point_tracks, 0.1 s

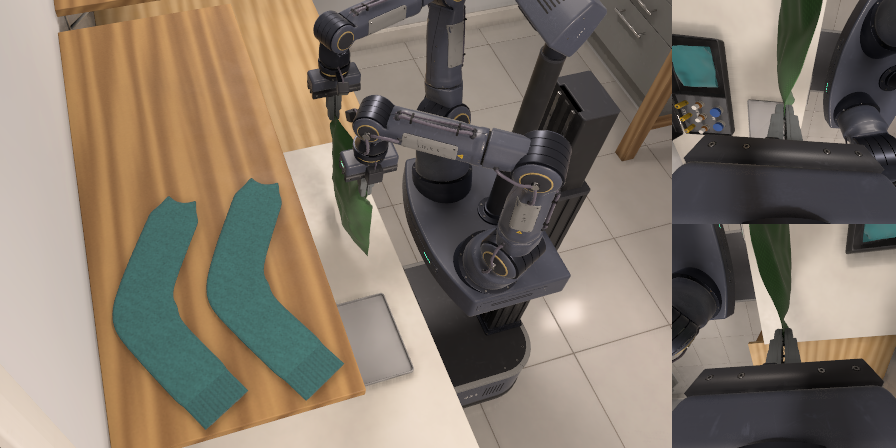R -6 -256 1603, -1 63 78, -95 23 -20, 2. L 62 -74 1476, -4 54 84, 95 -24 20, 2. Base. Camera 1466, 3 -57 -82
0: (333.1, 70.9, 1.509)
1: (337.0, 111.4, 1.605)
2: (328.0, 113.3, 1.600)
10: (368.5, 152.8, 1.375)
11: (368.9, 186.9, 1.478)
12: (359.2, 189.3, 1.473)
base: (0.000, 0.000, 0.000)

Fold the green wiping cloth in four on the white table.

0: (333.2, 70.3, 1.510)
1: (336.8, 110.9, 1.605)
2: (328.5, 112.6, 1.601)
10: (368.9, 153.6, 1.373)
11: (368.7, 187.9, 1.476)
12: (359.9, 190.0, 1.472)
